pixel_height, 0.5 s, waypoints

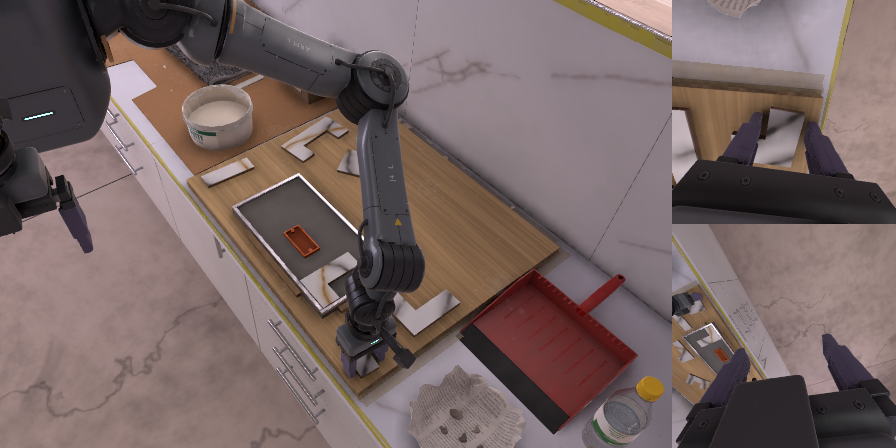R -334 490 384, 0 100 0, -92 0 -40, 94. L 51 942 486, 0 100 0, -86 0 -51, 54. Base. Camera 975, 0 76 66, 100 0 0

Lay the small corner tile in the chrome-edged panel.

R035251485 L363359034500500500475 B500500500
